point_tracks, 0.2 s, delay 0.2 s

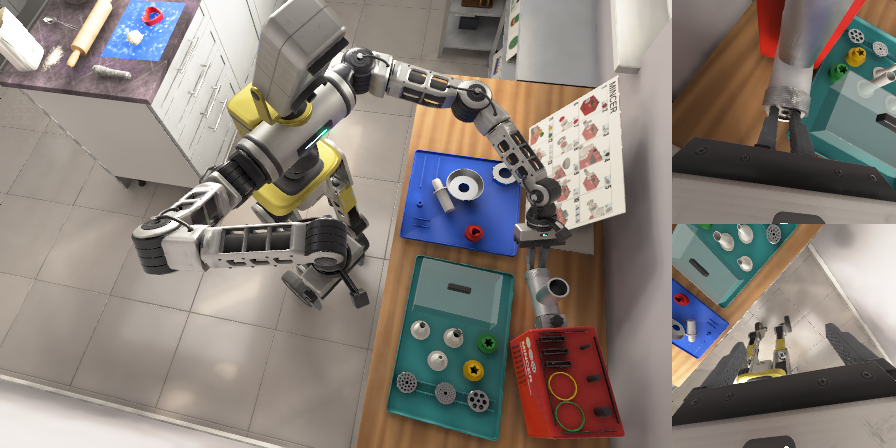R 4 114 849, 9 42 90, -68 69 -25, 110. L 520 114 1124, 10 91 40, -99 8 7, 17. Base. Camera 2076, -9 -42 -90
0: (331.1, 260.3, 0.741)
1: (359.1, 257.6, 0.866)
2: (314.1, 305.4, 0.833)
10: (539.4, 224.9, 1.076)
11: (527.8, 267.3, 1.125)
12: (542.2, 266.3, 1.123)
base: (0.000, 0.000, 0.000)

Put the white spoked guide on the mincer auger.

0: (331.1, 260.4, 0.741)
1: (359.2, 257.7, 0.866)
2: (314.1, 305.4, 0.833)
10: (537.9, 226.6, 1.084)
11: (531.4, 270.4, 1.122)
12: (539.5, 269.9, 1.121)
